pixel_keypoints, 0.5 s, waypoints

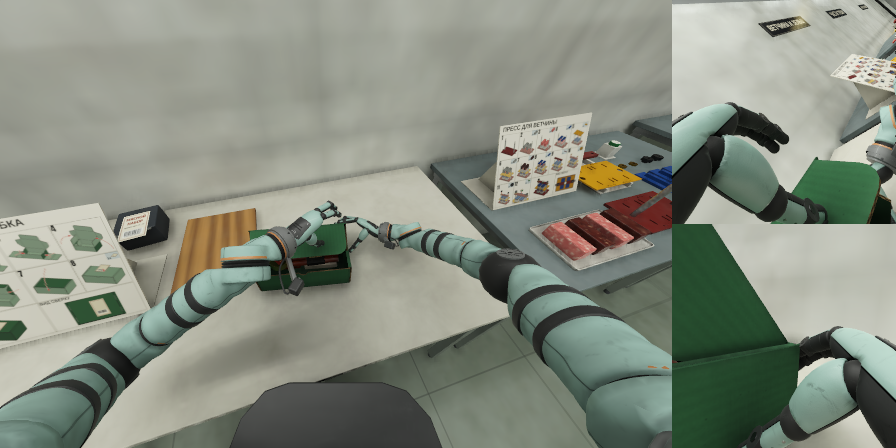R 27 41 724, -80 52 32, -46 -86 23, 81, tips 13 -8 104, 18 89 104, 3 87 105. L -17 10 513, 43 12 90, -48 87 11, 64, tips 13 -1 105, 17 -77 106, 3 -78 105. Base. Head 0 43. Camera 1409, 0 -67 -74

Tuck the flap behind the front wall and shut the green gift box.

R539488501515538501500498500t500500500i499498501m500500500 L465522565484550553501501553t500500500i500499500m500500500 B500501500
